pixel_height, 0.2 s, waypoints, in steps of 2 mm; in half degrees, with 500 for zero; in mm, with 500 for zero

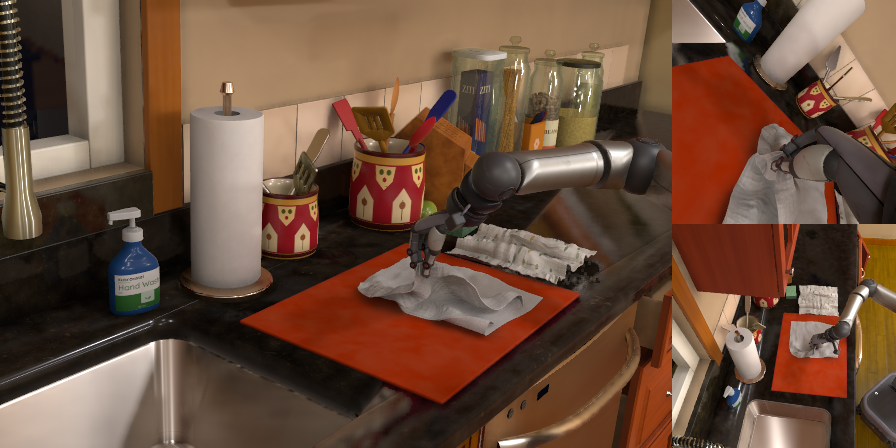R 166 489 1215, 0 100 0, -70 0 71, 0, tips 14 42 104, 17 53 105, 3 52 106, -10 46 102. Camera 1487, 2 33 95, 100 -5 0

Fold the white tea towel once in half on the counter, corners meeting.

R435238520500510499500t506538473i500477489m501485493r500501499
